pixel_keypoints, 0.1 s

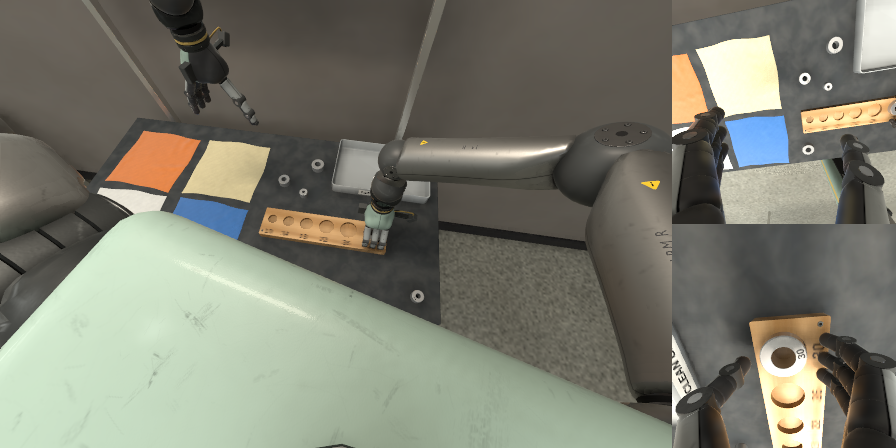R 116 17 757, -1 45 90, -16 88 -44, 77, tips 0 -48 145, 23 48 147, 0 47 147, -23 46 147. L -266 -275 598, 0 44 90, 92 35 -17, 126, tips 0 76 145, 23 -74 147, 0 -74 147, -23 -74 147. Base. Camera 735, 0 -44 -90

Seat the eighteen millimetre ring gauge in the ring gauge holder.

R544472470539483472536523476t500500500i500499500m500499500r500500500 L366252500416342500365317500
